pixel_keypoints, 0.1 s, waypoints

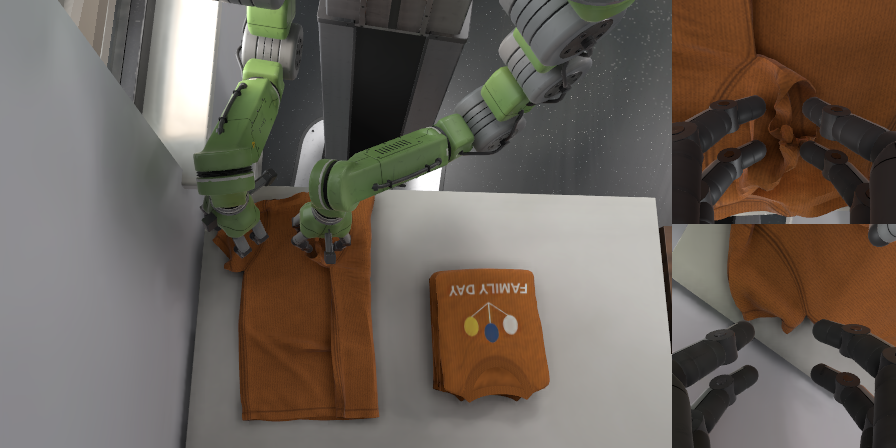R -180 12 1084, -9 34 94, 68 71 -19, 40, tips 19 -28 147, 18 28 146, -18 28 147, -18 -28 147. L -34 30 1190, -14 36 92, -99 0 -15, 25, tips 18 20 147, 18 -21 146, -18 -21 146, -18 21 147. Base. Camera 1203, 0 -25 -97

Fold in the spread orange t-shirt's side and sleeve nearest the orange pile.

R394470500387489500411527499t500500499i500500500m500501500r500501499 L488482478463517479500517482t500517500i500483500m500484500r500516500 B500500501
